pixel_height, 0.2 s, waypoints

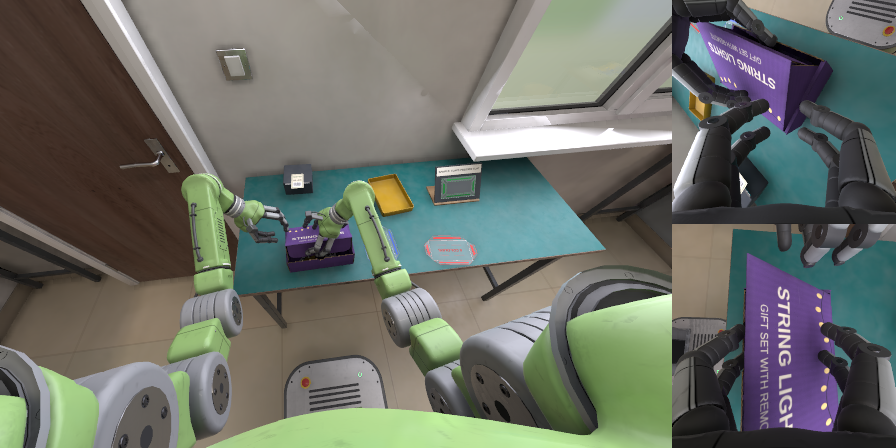R -79 687 408, -55 83 -1, -15 -9 98, 82, tips 19 -49 147, 18 49 147, -18 50 147, -18 -49 147. L -186 656 420, 57 82 4, -70 52 -49, 33, tips 18 25 146, 18 -25 147, -18 -24 146, -18 26 146. Base. Camera 803, 0 83 56, 100 0 0

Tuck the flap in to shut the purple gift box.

R312243106484500497501t500500500i500500500m500498500r500502500 L273218150522458498488t500496499i500506499m500505499r500495499 B500501500
